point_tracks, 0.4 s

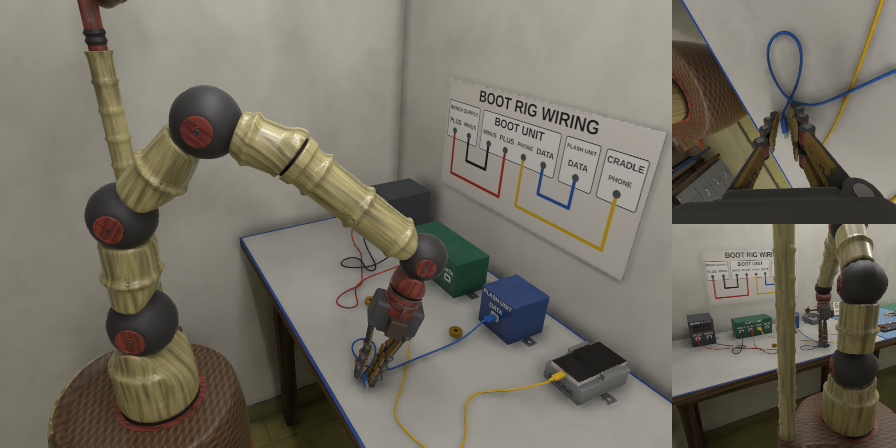R 61 289 938, -32 84 44, 95 30 12, 17. Base. Camera 1529, -2 -89 -45
0: (388.2, 324.0, 0.884)
1: (357.1, 366.8, 0.935)
2: (374.6, 371.7, 0.940)
base: (0.000, 0.000, 0.000)

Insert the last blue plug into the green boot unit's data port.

0: (366.7, 323.1, 0.885)
1: (352.6, 370.5, 0.940)
2: (369.6, 371.7, 0.940)
